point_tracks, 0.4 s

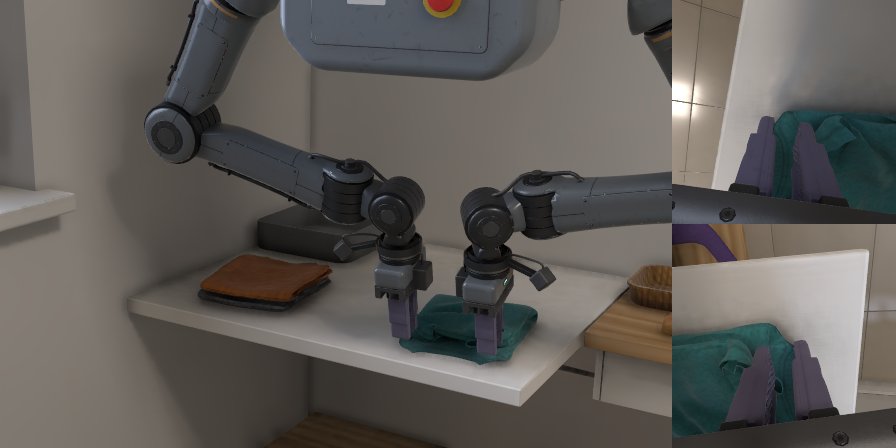R 231 176 1547, 9 89 45, -42 44 -79, 19. L 106 158 1601, 8 89 45, 42 -44 79, 19. Base. Camera 603, 1 -97 -26
0: (487.3, 270.6, 1.493)
1: (492.7, 333.2, 1.563)
2: (484.8, 347.0, 1.532)
10: (399.1, 257.0, 1.548)
11: (408.0, 318.1, 1.617)
12: (398.7, 331.1, 1.586)
base: (0.000, 0.000, 0.000)

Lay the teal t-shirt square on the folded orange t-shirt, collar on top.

0: (489.0, 255.6, 1.493)
1: (492.7, 321.9, 1.557)
2: (484.8, 334.1, 1.525)
10: (401.3, 243.0, 1.547)
11: (408.0, 307.7, 1.611)
12: (398.5, 319.1, 1.579)
